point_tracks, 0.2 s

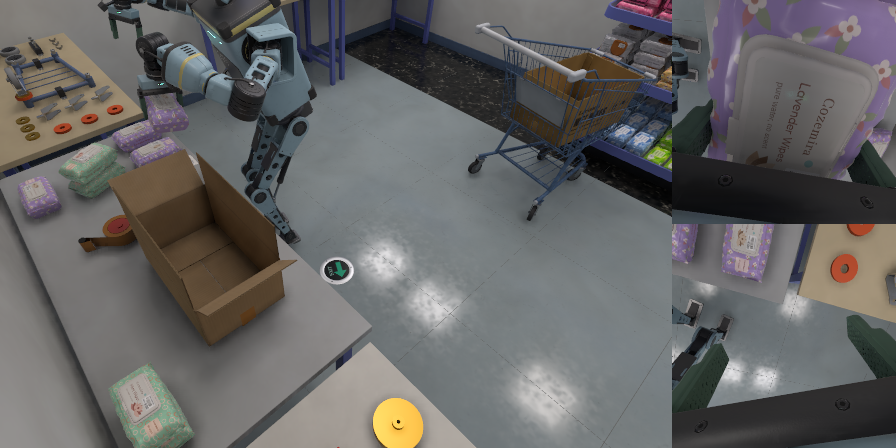R -863 -767 1692, -16 75 64, -93 -33 16, 110. L -559 -361 1322, -14 74 66, -83 28 -49, 98. Base. Camera 1098, -1 -68 -73
0: (121.9, 6.6, 1.615)
1: (140.5, 42.2, 1.681)
2: (113.8, 34.2, 1.702)
10: (156.9, 75.5, 1.243)
11: (143.3, 114.4, 1.293)
12: (180.8, 109.0, 1.351)
base: (0.000, 0.000, 0.000)

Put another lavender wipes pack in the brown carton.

0: (121.8, 6.7, 1.615)
1: (140.4, 42.3, 1.681)
2: (113.7, 34.3, 1.702)
10: (156.6, 75.3, 1.242)
11: (143.7, 114.2, 1.294)
12: (179.9, 109.0, 1.349)
base: (-0.016, -0.005, 0.075)
